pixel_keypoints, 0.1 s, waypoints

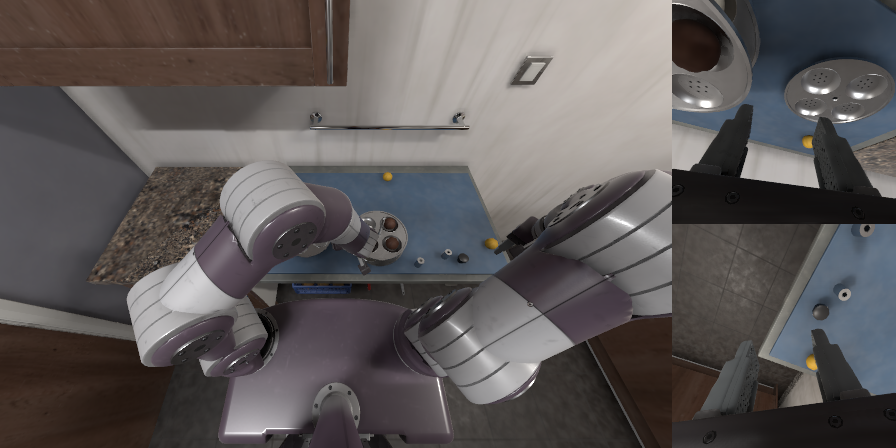R 440 85 561, 7 49 87, -59 -68 43, 50. L 21 38 706, -14 1 99, -96 22 -14, 56. Base. Head 0 57. Camera 1651, 0 -54 -84

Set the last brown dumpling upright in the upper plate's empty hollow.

R709517501687565501661534501 L504512528486514522508506524 B500500500 E501500
